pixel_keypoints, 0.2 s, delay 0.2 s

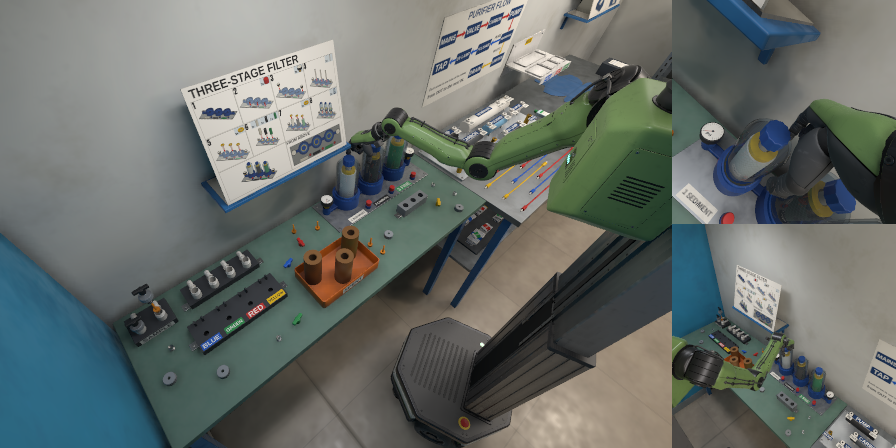R 82 -231 1232, -4 64 77, -80 -48 36, 38, tips 15 14 124, 13 89 124, 6 44 74, -10 40 66. Base. Camera 1010, 3 -64 -77

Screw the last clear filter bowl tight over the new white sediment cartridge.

R525361499526407502517400497t500500500i502485501m500500500r500500500 B500500500
